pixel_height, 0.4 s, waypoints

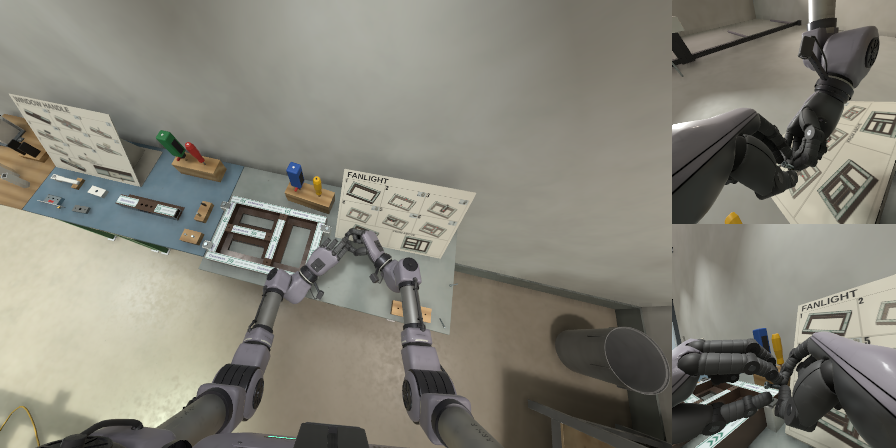R 33 824 263, -82 50 28, 2 -45 89, 0, tips 15 39 108, 21 50 110, 5 44 64, -12 42 58, -28 39 52. L 23 811 241, 52 38 77, -49 87 -10, 18, tips 15 -31 124, 22 -64 125, 5 -64 125, -11 -40 66, -27 -37 60. Base. Camera 944, 0 93 36, 100 0 0

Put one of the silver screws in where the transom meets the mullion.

R344238120500500500501t501504498i500496497m500500500r500499501l500499501 L342243134500500500496t500497500i500502500m500503500r500500501l500500499 B499501500
